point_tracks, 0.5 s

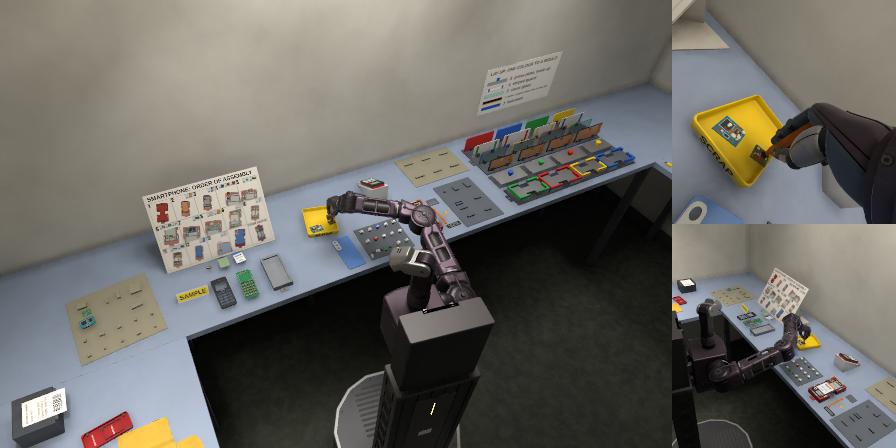R -13 -38 1955, -3 58 81, -46 -73 51, 0, tips 13 35 103, 22 48 107, 5 45 106, -9 36 47, -18 35 43. Base. Camera 2276, 1 -70 -72
0: (332.5, 194.3, 1.857)
1: (333.0, 215.3, 1.950)
2: (330.7, 211.6, 1.960)
3: (0.013, 0.035, 0.103)
4: (0.022, 0.048, 0.107)
5: (0.005, 0.045, 0.106)
6: (-0.009, 0.036, 0.047)
7: (-0.018, 0.035, 0.043)
base: (0.000, 0.000, 0.000)

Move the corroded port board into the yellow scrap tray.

0: (331.4, 194.7, 1.859)
1: (331.8, 215.6, 1.952)
2: (329.5, 211.9, 1.962)
3: (0.013, 0.043, 0.100)
4: (0.019, 0.041, 0.105)
5: (0.005, 0.042, 0.104)
6: (-0.008, 0.036, 0.047)
